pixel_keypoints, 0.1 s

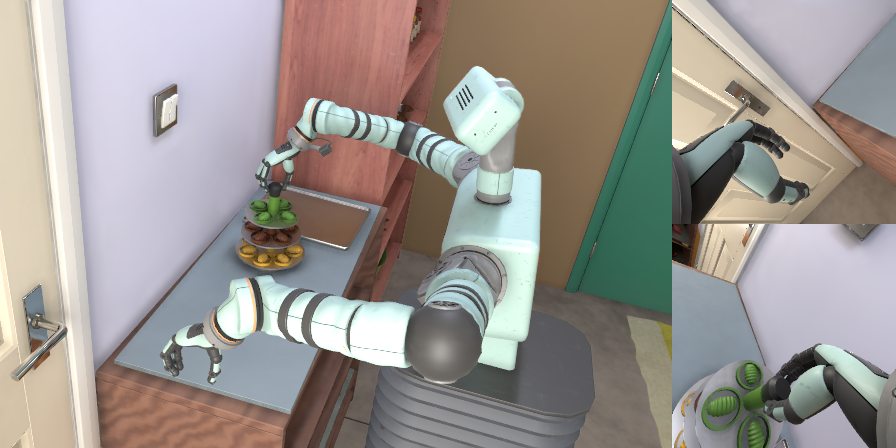R -146 -89 1597, -11 86 49, -96 5 -29, 28, tips 12 18 104, 18 59 105, 4 59 105. L -223 234 1049, -12 86 50, 95 25 -20, 45, tips 13 -10 105, 18 -68 106, 3 -68 106. Base. Camera 948, 12 -86 -50

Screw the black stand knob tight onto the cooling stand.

R441376500445446495432442506t501506499i500495499m500498499 L360629500378728500339708500t500500500i500500500m500500500 B500500500
